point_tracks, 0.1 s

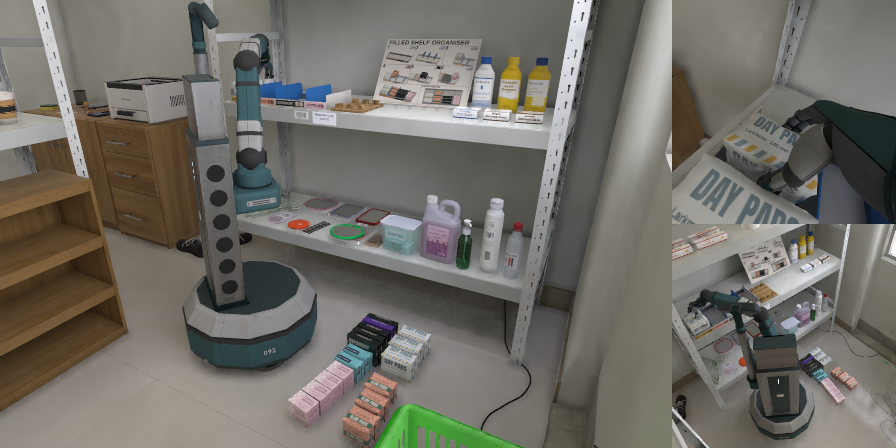R -362 -679 2153, -36 76 54, 48 -35 81, 77, tips 15 -1 124, 21 92 125, 4 92 126. Base. Camera 1253, -1 -92 -40
0: (266.6, 57.9, 2.088)
1: (253.5, 82.9, 2.114)
2: (265.9, 80.9, 2.192)
3: (0.015, -0.001, 0.124)
4: (0.021, 0.092, 0.125)
5: (0.004, 0.092, 0.126)
base: (0.000, 0.000, 0.000)

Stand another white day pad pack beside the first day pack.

0: (266.7, 53.7, 2.079)
1: (253.5, 78.9, 2.104)
2: (266.1, 77.0, 2.184)
3: (0.014, -0.004, 0.124)
4: (0.021, 0.095, 0.125)
5: (0.004, 0.095, 0.126)
